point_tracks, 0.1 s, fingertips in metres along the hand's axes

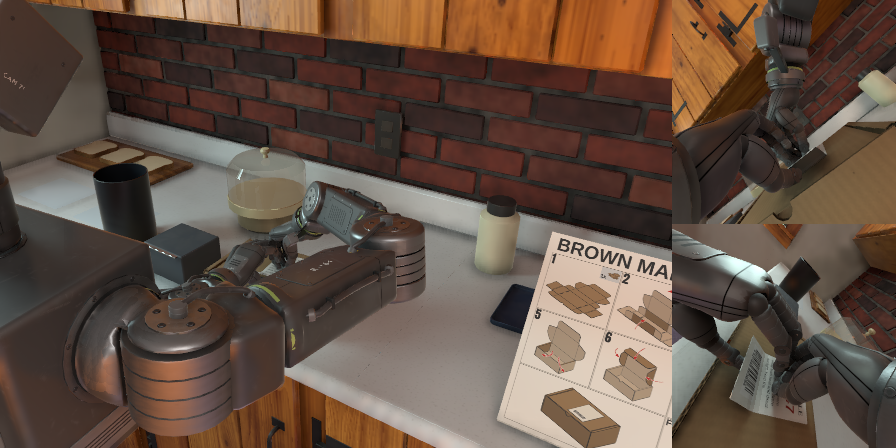R -101 81 1152, -6 86 51, -71 -40 59, 6, tips 12 31 104, 18 49 105, 3 49 105, -11 50 102, -23 52 91. L -121 81 1113, 40 20 90, -29 95 -8, 28, tips 13 -16 104, 18 -57 105, 3 -57 105, -11 -57 102, -23 -57 92. Base. Camera 1589, 0 -89 -46
0: (284.0, 211.4, 1.090)
1: (287.4, 267.7, 1.144)
2: (278.8, 261.9, 1.159)
3 thumb: (0.012, 0.031, 0.104)
4 index: (0.018, 0.049, 0.105)
5 middle: (0.003, 0.049, 0.105)
6 ring: (-0.011, 0.050, 0.102)
7 little: (-0.023, 0.052, 0.091)
10: (236.0, 256.8, 1.006)
11: (267.2, 278.4, 1.111)
12: (274.7, 254.0, 1.115)
13 thumb: (0.013, -0.016, 0.104)
14 index: (0.018, -0.057, 0.105)
15 middle: (0.003, -0.057, 0.105)
16 ring: (-0.011, -0.057, 0.102)
17 little: (-0.023, -0.057, 0.092)
base: (0.000, 0.000, 0.000)

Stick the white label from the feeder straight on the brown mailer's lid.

0: (284.1, 215.2, 1.095)
1: (288.5, 272.0, 1.146)
2: (277.7, 264.7, 1.165)
3 thumb: (0.013, 0.024, 0.106)
6 ring: (-0.011, 0.051, 0.102)
10: (236.4, 256.9, 1.006)
11: (267.4, 278.8, 1.112)
12: (275.1, 253.9, 1.116)
13 thumb: (0.014, -0.015, 0.103)
17 little: (-0.023, -0.060, 0.092)
